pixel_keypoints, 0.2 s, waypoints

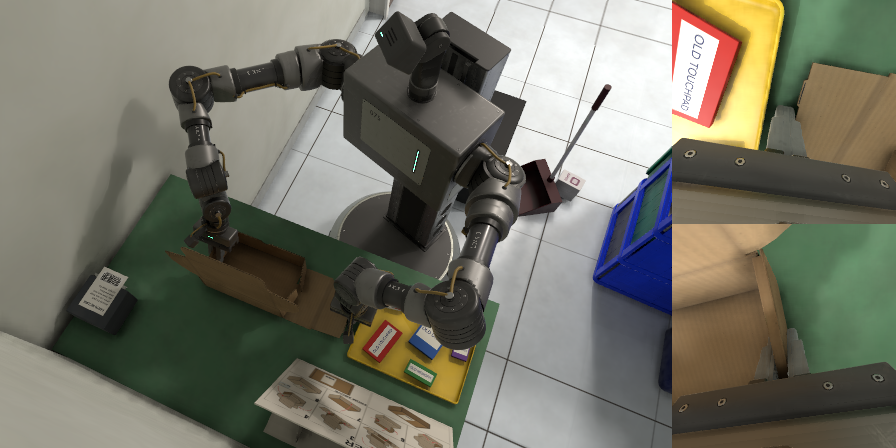R -332 96 1376, -14 72 68, -92 -35 18, 9. L 45 253 1321, 1 44 90, -92 -35 18, 0. Base. Camera 1310, -1 -44 -90

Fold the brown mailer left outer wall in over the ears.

R380504500384552501377548500 L511612482506629484514633484 B500500501
